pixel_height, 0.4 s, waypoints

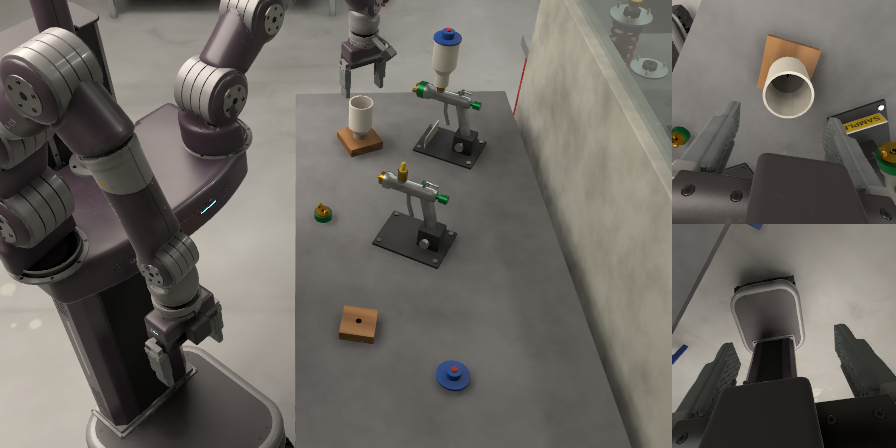R -218 934 645, 0 100 0, -62 0 -78, 94. L 74 996 1469, 1 100 -1, 88 0 48, 82. Base. Camera 1179, 1 71 71, 100 -1 0

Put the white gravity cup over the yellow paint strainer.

R189354244 L360090162501495501500 B501500500
